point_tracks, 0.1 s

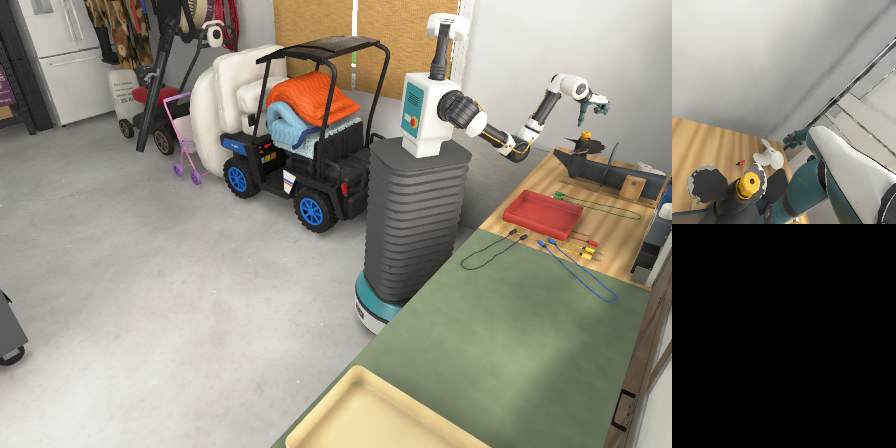R 1061 -442 1861, 32 72 62, 88 -46 9, 96, tips 15 -12 123, 23 106 124, 6 106 125, -10 40 66, -21 39 60. Base. Camera 1784, 0 -83 -55
0: (592.0, 90.2, 1.787)
1: (579.3, 122.6, 1.856)
2: (602.5, 110.3, 1.866)
3: (0.015, -0.012, 0.123)
4: (0.023, 0.106, 0.124)
5: (0.006, 0.106, 0.125)
6: (-0.010, 0.040, 0.066)
7: (-0.021, 0.039, 0.060)
base: (0.000, 0.000, 0.000)

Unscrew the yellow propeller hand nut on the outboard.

0: (592.2, 90.1, 1.790)
1: (579.6, 122.3, 1.860)
2: (602.9, 109.9, 1.869)
5: (0.005, 0.106, 0.125)
6: (-0.010, 0.041, 0.066)
7: (-0.020, 0.038, 0.060)
